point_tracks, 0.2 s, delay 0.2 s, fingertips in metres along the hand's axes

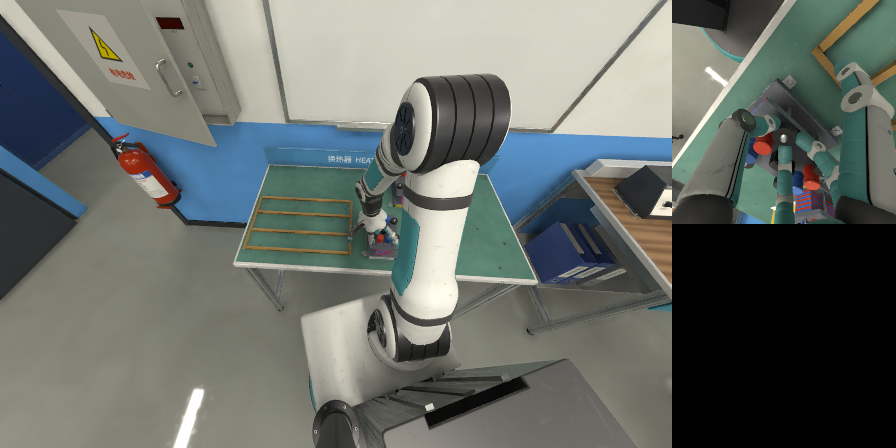R 144 45 865, 17 60 78, 22 -80 56, 27, tips 0 -21 147, 89 -29 145, 15 16 147, -11 18 147, -90 -29 145. Base. Camera 828, 0 -58 -82
0: (370.9, 215.1, 0.771)
1: (371.6, 239.6, 0.852)
2: (373.1, 229.7, 0.878)
3 thumb: (0.000, -0.021, 0.147)
4 index: (0.089, -0.029, 0.145)
5 middle: (0.015, 0.016, 0.147)
6 ring: (-0.011, 0.018, 0.147)
7 little: (-0.090, -0.029, 0.145)
base: (0.000, 0.000, 0.000)

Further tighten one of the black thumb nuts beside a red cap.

0: (371.6, 218.3, 0.763)
1: (375.6, 240.2, 0.850)
2: (369.1, 229.5, 0.878)
3 thumb: (0.000, -0.024, 0.145)
4 index: (0.095, -0.031, 0.142)
5 middle: (0.017, 0.020, 0.146)
6 ring: (-0.012, 0.021, 0.146)
7 little: (-0.096, -0.031, 0.142)
